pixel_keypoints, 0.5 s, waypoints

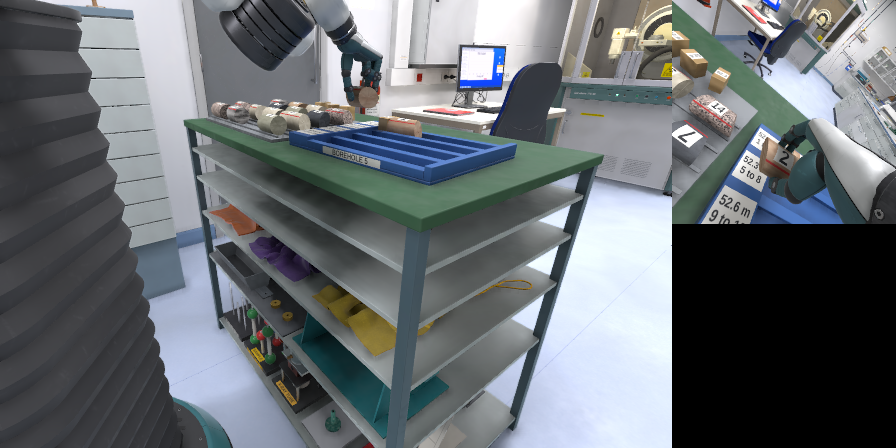R 58 -319 877, 6 89 46, 75 -34 56, 42, tips 15 19 124, 24 75 125, 6 76 125, -10 43 56, -22 42 51. Base. Camera 1060, 1 -91 -41

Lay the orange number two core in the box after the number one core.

R601223403590316414604311407t503536488i498481496m499482495r500500500l500500500 B500500500
